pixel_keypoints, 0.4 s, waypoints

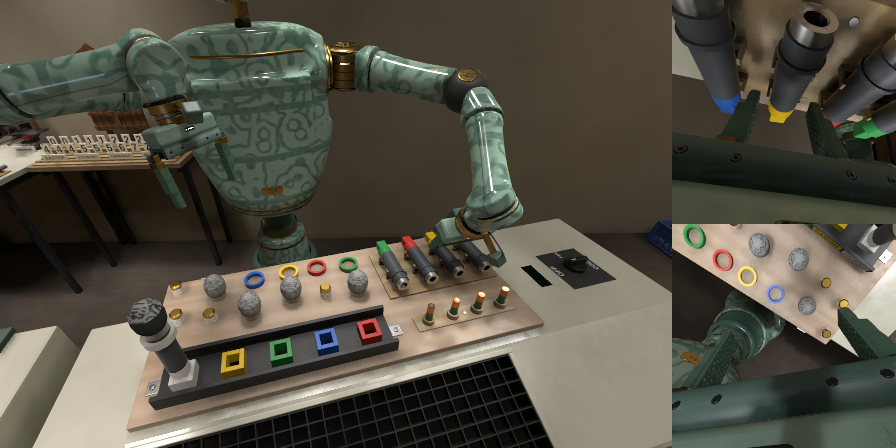R -241 -70 562, 20 85 48, -52 51 -68, 110. L 264 49 730, -9 39 91, -97 17 -17, 51. Base. Camera 523, -4 -82 -58

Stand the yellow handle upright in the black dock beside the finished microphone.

R342346498 L628516523592546521618538520 B500500500
